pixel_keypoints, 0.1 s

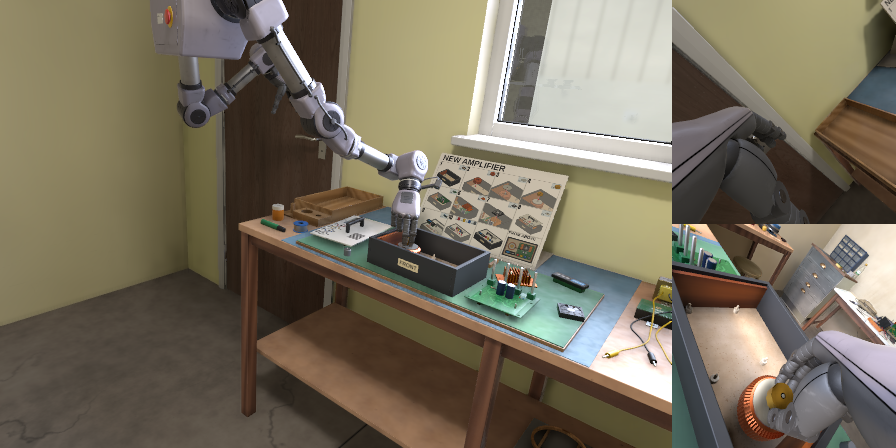R 207 45 1331, -6 94 33, -19 31 -93, 24, tips 14 27 124, 22 67 125, 5 65 125, -12 42 56, -28 39 52. L -185 -430 1774, -7 94 32, -83 13 -55, 96, tips 15 12 123, 26 -105 124, 5 -106 125, -16 -106 122, -40 -102 103. Base. Camera 536, 7 -94 -32

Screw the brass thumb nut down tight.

R577461499572519494572524504t503512497i500495499m500495499r500501499l500501499 L452281500t500500500i500500500m500500500 B500500500
